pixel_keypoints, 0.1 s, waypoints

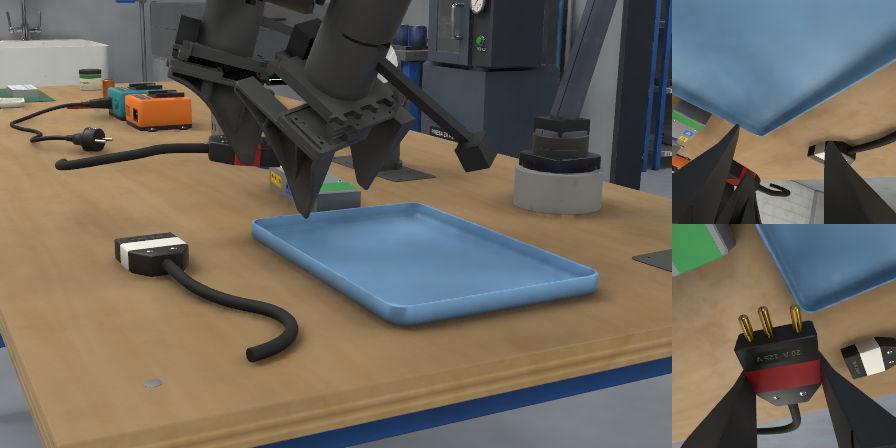R -91 -78 942, -26 94 23, 19 29 -94, 54. L 1 -29 803, -33 67 66, -67 33 -67, 75. Camera 243, 0 -97 -24

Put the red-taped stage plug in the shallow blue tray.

R475209468439377467444398474 L579278446486483439548421452
